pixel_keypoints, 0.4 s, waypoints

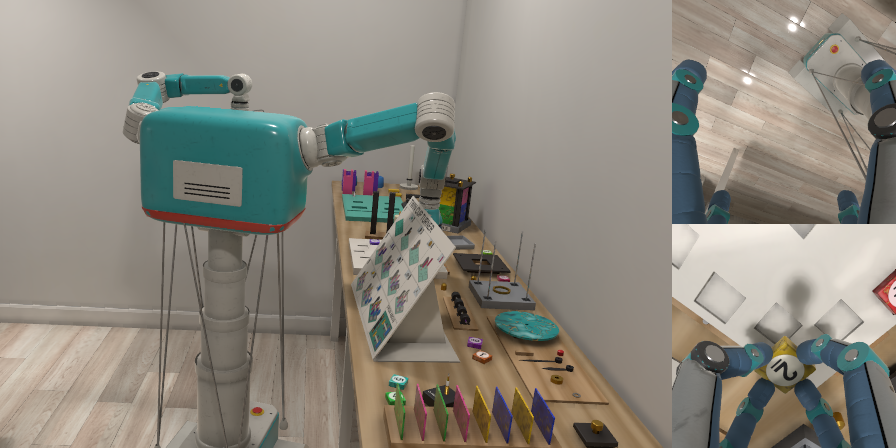R 260 70 1848, -7 95 30, 100 7 0, 27, tips 0 -20 122, 21 0 123, 0 20 123, -19 0 123. L -327 -253 2116, -6 95 29, 96 14 -25, 126, tips 0 73 123, 73 0 123, 0 -73 123, -73 0 123. Base. Camera 665, 6 -96 -29

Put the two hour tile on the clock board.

R592481498582538498592539499t500508496i487500495m500488495r513500494 L403334500423390500383383500
